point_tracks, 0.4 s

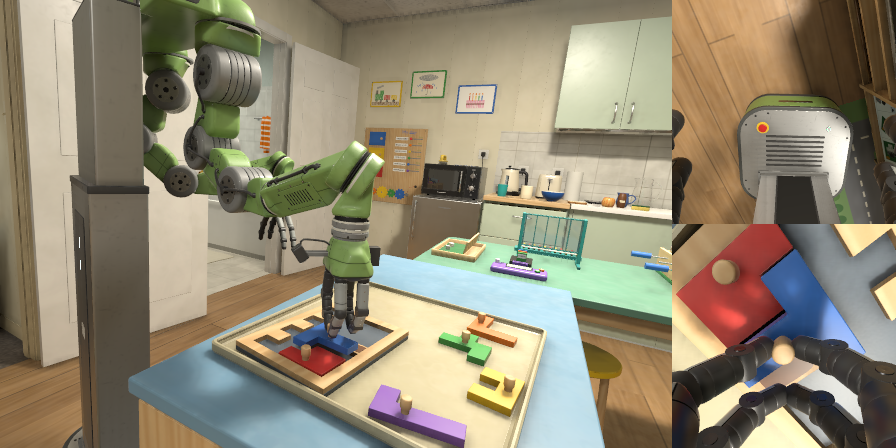R 10 167 614, -8 98 17, -27 -18 95, 9, tips 18 -13 146, 18 12 146, -18 7 146, -18 -4 146. L -203 56 1265, -8 98 17, 65 18 -74, 126, tips 18 74 147, 18 -74 147, -18 -74 147, -18 74 147. Base. Camera 331, 7 -98 -17
0: (347.0, 254.0, 0.594)
1: (343.4, 328.2, 0.600)
2: (338.4, 320.4, 0.628)
3: (0.018, -0.013, 0.146)
4: (0.018, 0.012, 0.146)
5: (-0.018, 0.007, 0.146)
6: (-0.018, -0.004, 0.146)
10: (277.3, 204.4, 1.244)
11: (287.6, 244.0, 1.211)
12: (264.6, 235.0, 1.318)
13: (0.018, 0.074, 0.147)
14: (0.018, -0.074, 0.147)
15: (-0.018, -0.074, 0.147)
16: (-0.018, 0.074, 0.147)
base: (0.000, 0.000, 0.000)

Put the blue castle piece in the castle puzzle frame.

0: (345.3, 253.4, 0.595)
1: (341.5, 326.1, 0.606)
2: (338.1, 320.8, 0.625)
3: (0.018, -0.001, 0.141)
4: (0.018, -0.004, 0.139)
5: (-0.018, -0.008, 0.138)
6: (-0.018, 0.012, 0.138)
10: (277.3, 204.4, 1.245)
11: (287.6, 244.0, 1.211)
12: (264.6, 235.0, 1.319)
